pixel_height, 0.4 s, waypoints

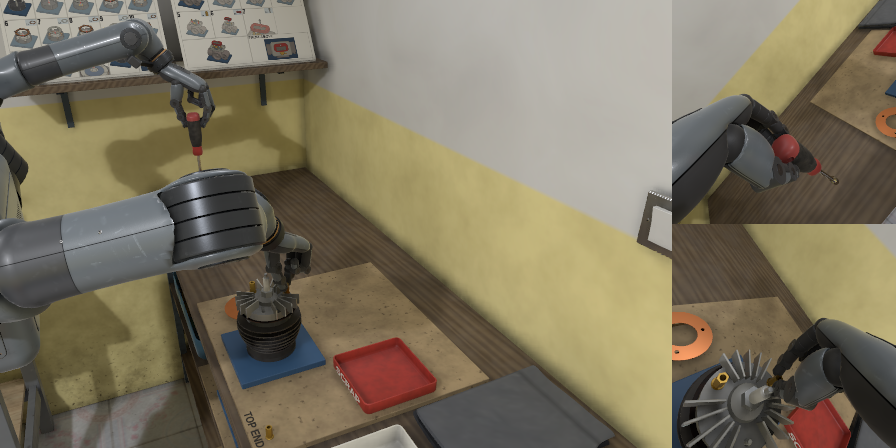R -105 566 928, 0 100 0, 61 0 79, 0, tips 16 37 123, 24 57 125, 6 44 68, -13 41 60. L -342 340 1294, 0 100 0, -99 0 -12, 20, tips 16 -27 124, 25 -67 125, 6 -60 123, -14 -43 57. Base. Camera 738, -1 43 90, 100 2 0

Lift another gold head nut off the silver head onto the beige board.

R286281173500442501500t502509497i499490497m500500497r500501498 L193120398500500500485t503485497i499512496m500501499r500500500 B500500500
